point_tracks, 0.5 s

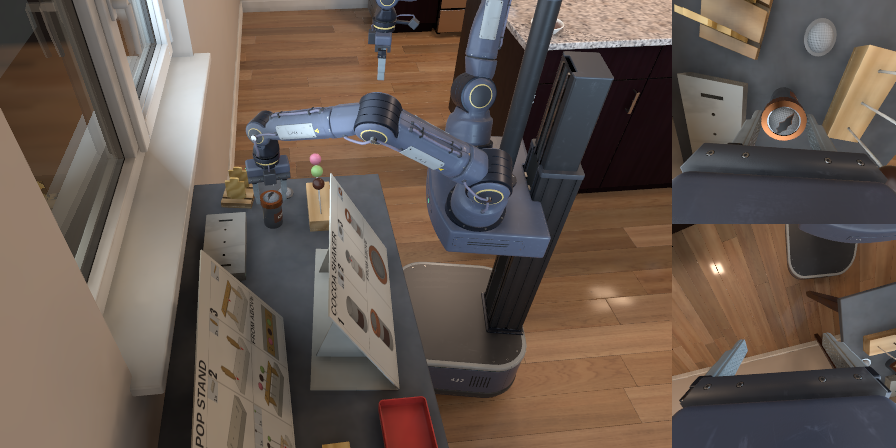R 142 -489 1661, 0 72 69, -9 69 -72, 110. L -179 -74 1471, 0 73 69, 97 -15 16, 61. Base. Camera 1058, 0 -72 -69
0: (383.0, 28.0, 1.578)
1: (381.1, 56.0, 1.708)
2: (379.9, 75.8, 1.614)
10: (266.2, 160.9, 1.388)
11: (284.6, 193.9, 1.477)
12: (255.3, 198.2, 1.464)
base: (0.000, 0.000, 0.000)

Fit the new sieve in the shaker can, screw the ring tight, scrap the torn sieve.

0: (381.7, 30.4, 1.579)
1: (381.9, 58.8, 1.708)
2: (378.5, 78.2, 1.614)
10: (265.6, 154.5, 1.374)
11: (282.5, 188.9, 1.461)
12: (256.4, 191.9, 1.451)
base: (0.000, 0.000, -0.001)
